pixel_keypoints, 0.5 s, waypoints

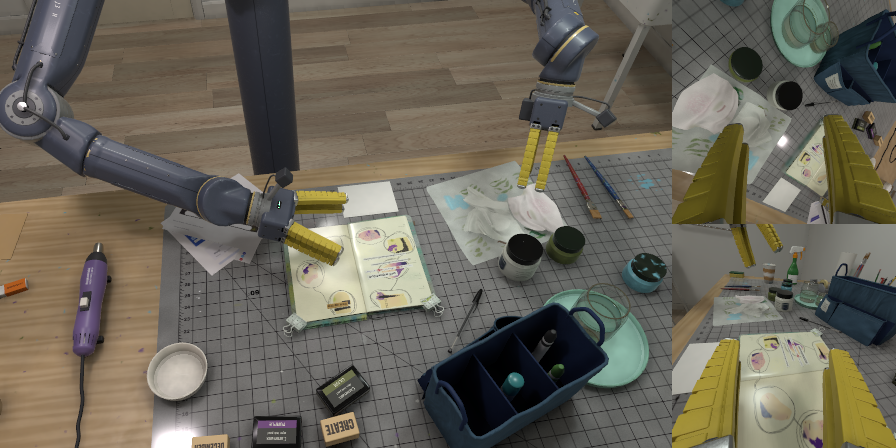R 12 10 1015, 96 23 15, -9 78 -62, 100. L 366 -81 988, -9 92 38, -40 32 -86, 92. Camera 891, 1 -62 -79

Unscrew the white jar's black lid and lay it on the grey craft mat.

R446487501510474500506544505 L703407470668502532708472478
